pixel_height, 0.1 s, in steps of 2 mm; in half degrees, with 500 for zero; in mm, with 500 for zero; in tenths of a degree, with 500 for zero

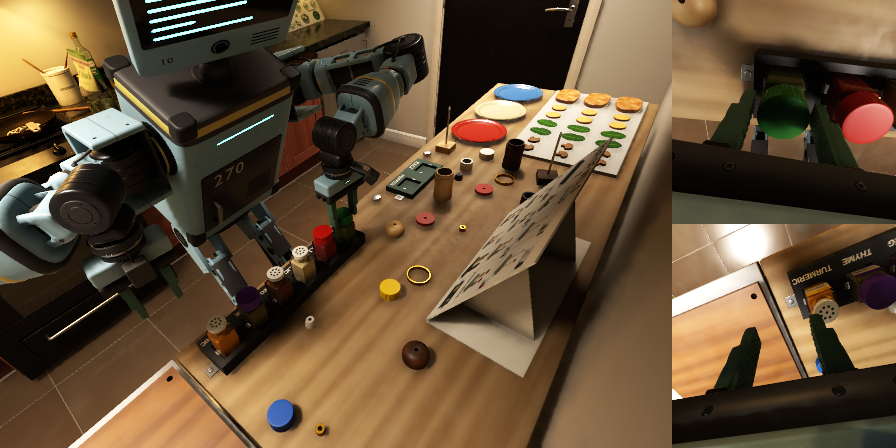R -341 444 378, 0 100 1, 74 -1 67, 48. L -38 538 681, 0 100 0, -72 0 -69, 53. Base. Camera 1479, -7 64 77, 99 10 0

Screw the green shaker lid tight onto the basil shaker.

R157298518500500500500 L343214471499447500500
